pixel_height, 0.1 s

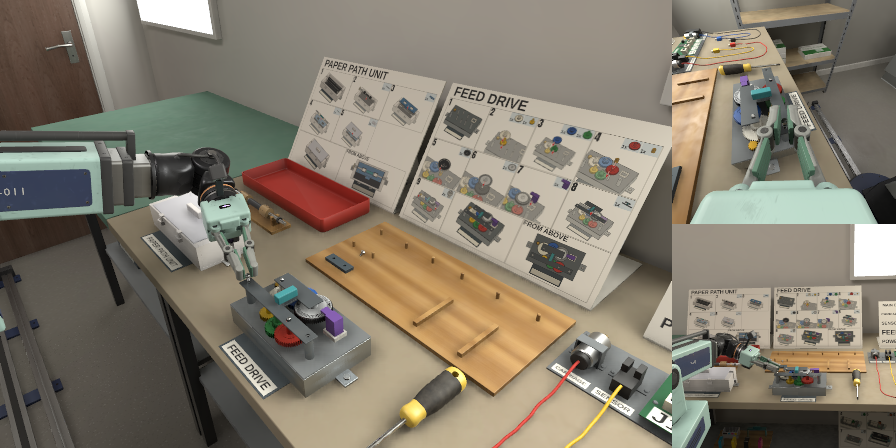R -155 412 596, 39 32 -86, -91 0 -41, 8. Base. Camera 512, -2 50 87, 100 4 0

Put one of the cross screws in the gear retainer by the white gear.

R244267098495500502492 B500500500
